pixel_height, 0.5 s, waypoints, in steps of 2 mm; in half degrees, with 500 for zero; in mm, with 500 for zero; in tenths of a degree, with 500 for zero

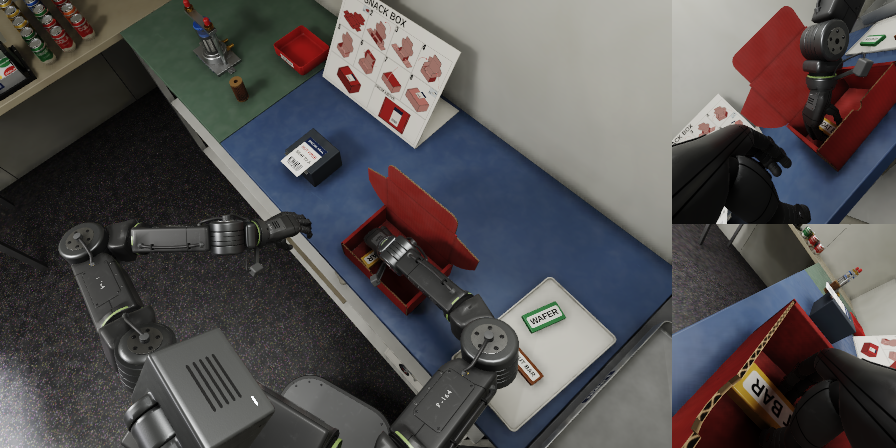R -20 1110 451, 12 99 9, -61 0 79, 31, tips 12 15 105, 17 58 105, 3 58 105, -11 58 102, -23 55 92. L -209 970 431, 15 98 9, -84 18 -51, 40, tips 13 -14 105, 18 -66 106, 3 -66 105, -11 -66 102, -23 -68 92. Base. Camera 1979, -11 90 43, 99 12 0

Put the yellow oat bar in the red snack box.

R378250435500500500503t500499500i500501500m500501500r500501500l500503500 L297239504t500500500i500500500m500500500l500500500 B500500500
